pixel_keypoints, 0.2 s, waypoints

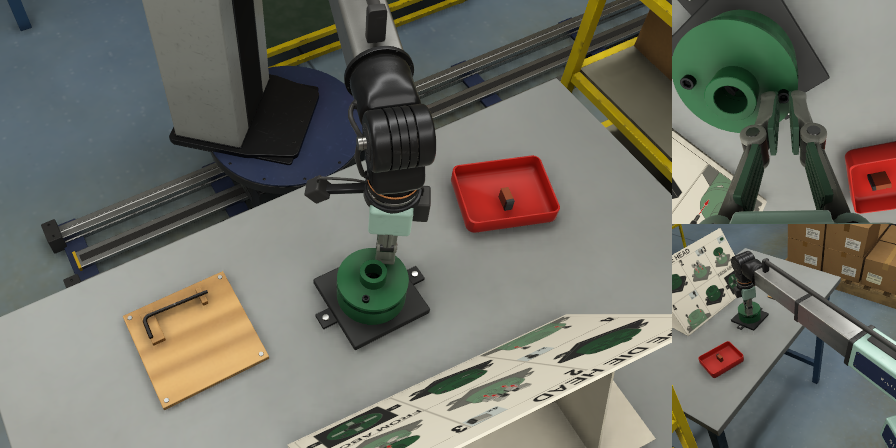R 67 34 1029, -1 56 83, 8 -82 56, 8. Base. Camera 944, 1 -56 -83

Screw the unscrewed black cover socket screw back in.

R553457500547554497548518503 B500500500
